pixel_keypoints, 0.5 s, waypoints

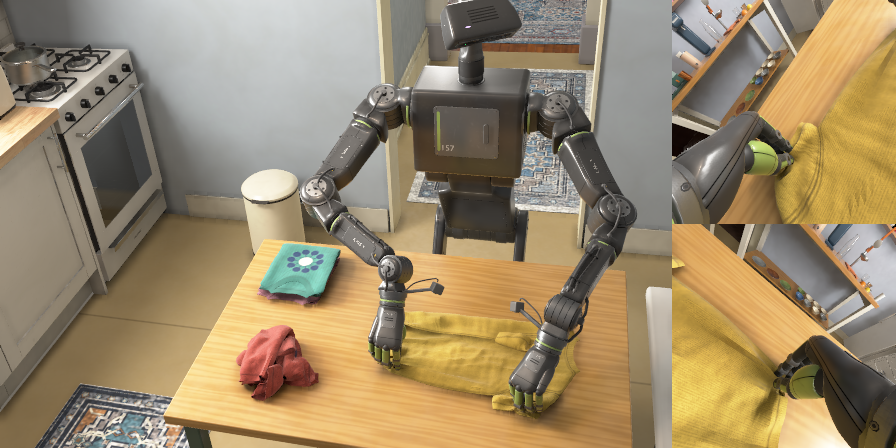R 140 326 1867, 8 83 56, -28 56 -78, 0, tips 16 40 125, 22 53 126, 3 48 126, -13 47 121, -28 49 109. L 406 388 1730, 7 82 57, 71 -44 55, 0, tips 15 -40 125, 22 -52 126, 4 -51 126, -13 -47 121, -28 -49 109. Base. Camera 1352, -9 -82 -56

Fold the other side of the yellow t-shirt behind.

R557635503559693498557701498t503534484i497481492m502491495r500500500l500501500 L689668497688727495683735494t504467484i497519491m501509495r500500500l500500500 B500500500
